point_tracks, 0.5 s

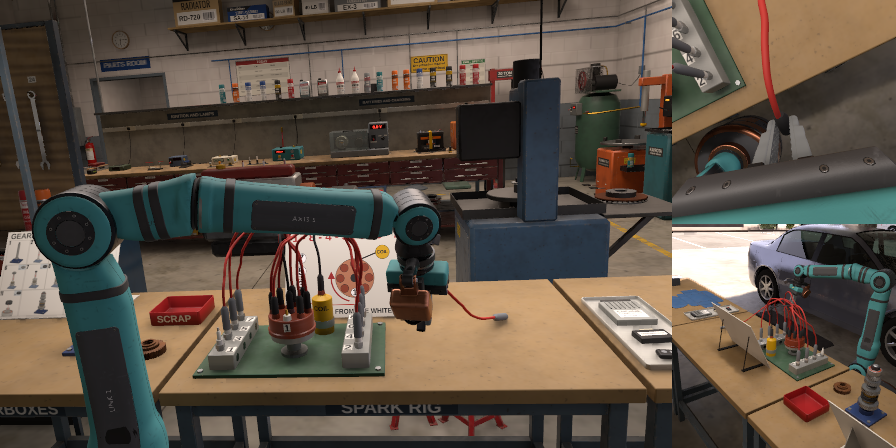R 168 184 1003, 14 88 46, 95 1 -32, 16. Base. Camera 598, -7 -97 -22
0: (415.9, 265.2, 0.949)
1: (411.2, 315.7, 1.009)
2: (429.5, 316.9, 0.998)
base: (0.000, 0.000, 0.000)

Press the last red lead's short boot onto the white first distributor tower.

0: (338.2, 262.0, 0.941)
1: (347.6, 298.7, 1.028)
2: (357.1, 299.4, 1.021)
